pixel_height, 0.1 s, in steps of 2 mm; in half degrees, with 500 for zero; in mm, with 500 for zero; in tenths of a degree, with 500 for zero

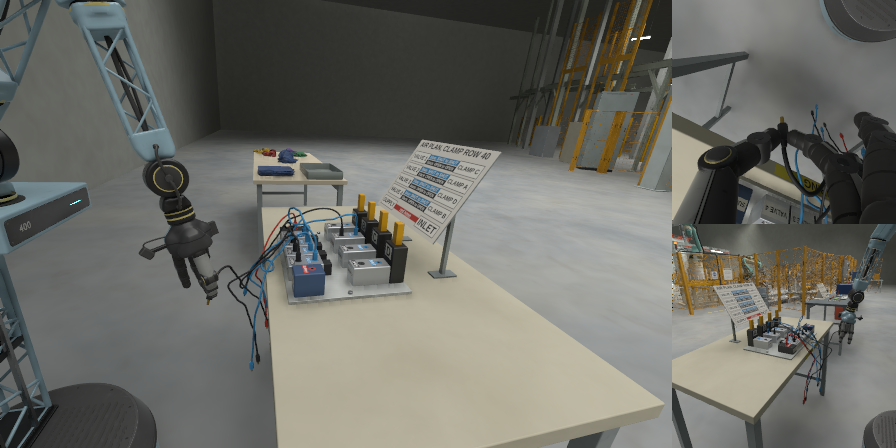R -290 407 664, 24 97 3, -63 14 76, 5, tips 0 -16 175, 30 96 176, 0 13 178, -30 95 176. Base. Camera 1309, 2 32 95, 100 -5 0

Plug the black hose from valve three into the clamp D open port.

R212261484499503501495t500529483i500500500m500453468r500500500 B500500500
